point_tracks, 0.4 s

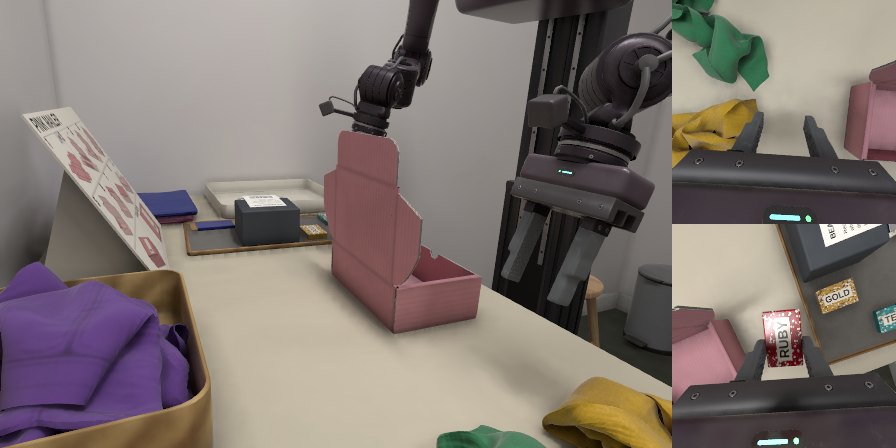R 25 -59 839, -28 93 24, -9 -27 96, 44. L 202 56 432, -35 93 12, -38 -26 89, 50. Base. Camera 290, 4 -96 -27
0: (366.1, 132.5, 0.810)
1: (350.0, 196.2, 0.808)
2: (346.1, 189.5, 0.870)
10: (585.9, 166.0, 0.417)
11: (509.7, 266.5, 0.463)
12: (565.5, 292.8, 0.401)
base: (0.000, 0.000, 0.000)

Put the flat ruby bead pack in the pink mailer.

0: (391.2, 137.9, 0.733)
1: (376.7, 208.7, 0.729)
2: (365.8, 200.9, 0.785)
10: (585.8, 166.7, 0.416)
11: (509.5, 267.2, 0.462)
12: (565.4, 293.8, 0.400)
